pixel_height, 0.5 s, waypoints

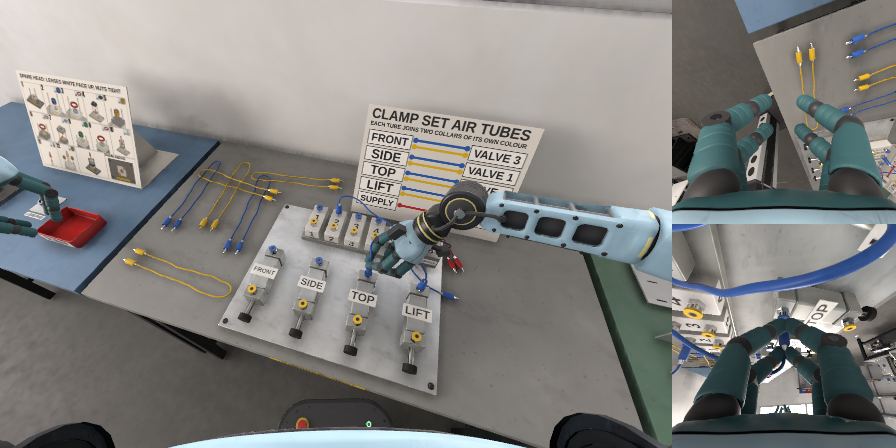R 91 501 282, -54 84 -2, -1 -3 -100, 0, tips 19 -3 132, 19 7 132, -19 6 132, -19 -5 132. L -552 376 304, 12 99 -8, 55 0 83, 25, tips 19 20 131, 19 -20 131, -19 -20 131, -19 20 131. Base. Head -1 52. Camera 610, 0 79 62, 100 0 0

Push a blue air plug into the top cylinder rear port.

R376264105500500500500t500514493i500478488m500478488r500522488 L037218234t500500500i500500501m500500501r500500501 B500500500
